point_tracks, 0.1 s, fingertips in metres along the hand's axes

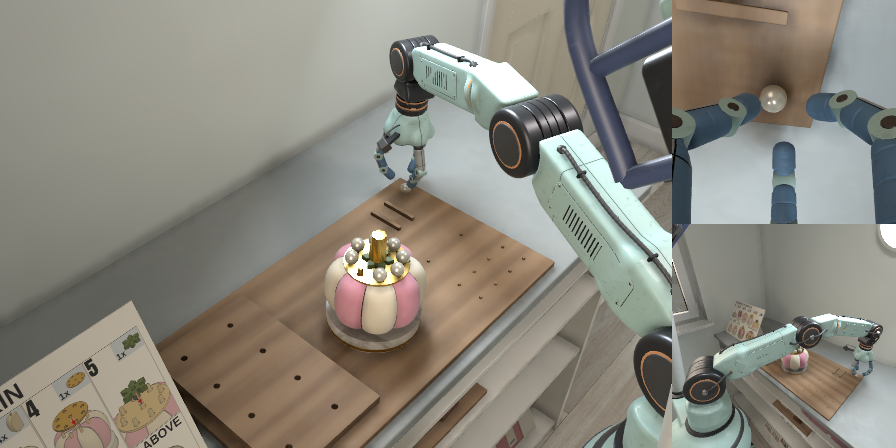R 135 -99 1538, -2 76 65, -42 -59 69, 37, tips 0 -27 147, 23 13 146, -23 13 146. Base. Camera 970, 2 -76 -65
0: (408.9, 120.7, 1.460)
1: (410.9, 180.6, 1.518)
2: (396.9, 164.5, 1.558)
3 thumb: (0.000, -0.027, 0.147)
4 index: (0.023, 0.013, 0.146)
5 middle: (-0.023, 0.013, 0.146)
base: (0.000, 0.000, 0.000)

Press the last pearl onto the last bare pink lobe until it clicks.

0: (410.1, 124.4, 1.454)
1: (412.1, 184.4, 1.512)
2: (397.9, 168.2, 1.551)
3 thumb: (0.000, -0.026, 0.147)
4 index: (0.022, 0.013, 0.146)
5 middle: (-0.023, 0.013, 0.147)
